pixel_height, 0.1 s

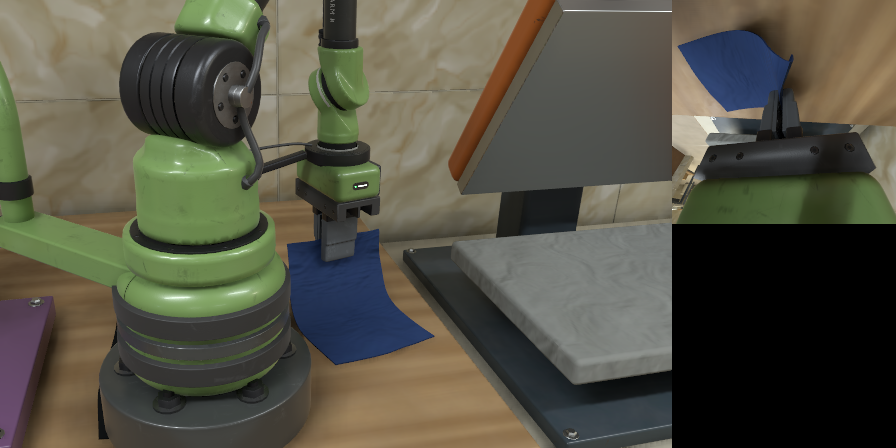R 6 303 672, 0 100 0, -50 0 86, 3. Camera 369, 1 38 92, 100 -3 0

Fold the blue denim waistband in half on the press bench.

R334244068500500500497
